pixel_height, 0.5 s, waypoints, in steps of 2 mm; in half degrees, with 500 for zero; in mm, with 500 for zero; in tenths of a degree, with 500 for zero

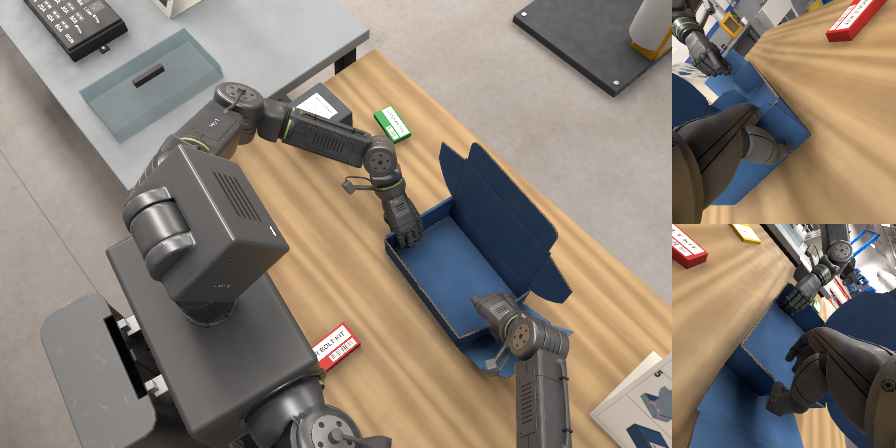R 240 1143 345, 8 100 5, -46 0 89, 19, tips 13 17 90, 14 62 91, 5 36 62, -8 34 56, -18 33 50. L 81 1211 560, 2 100 -4, -47 4 88, 3, tips 14 -43 102, 17 -59 104, 3 -58 104, -10 -58 101, -24 -70 92. Base. Camera 2034, -4 90 44, 100 4 0

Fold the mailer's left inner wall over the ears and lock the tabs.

R484328428499499500501t500499500i500500500m500500500r500500499l500500500 L395237409499500501497t504472481i500515495m501506498r500503499l500499500 B500500500
